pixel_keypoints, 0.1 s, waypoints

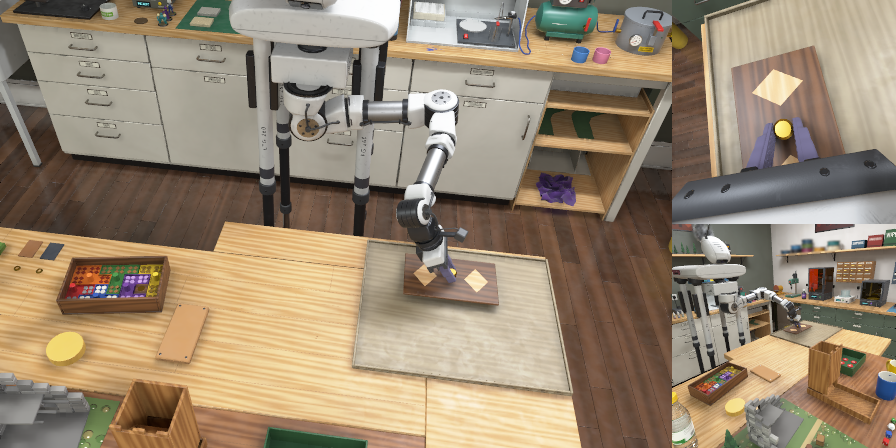R 292 124 1476, 50 67 55, -13 69 -72, 25. Base. Camera 1137, 3 -73 -68

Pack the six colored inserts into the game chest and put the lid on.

R594513486613556481613565493 B500500500
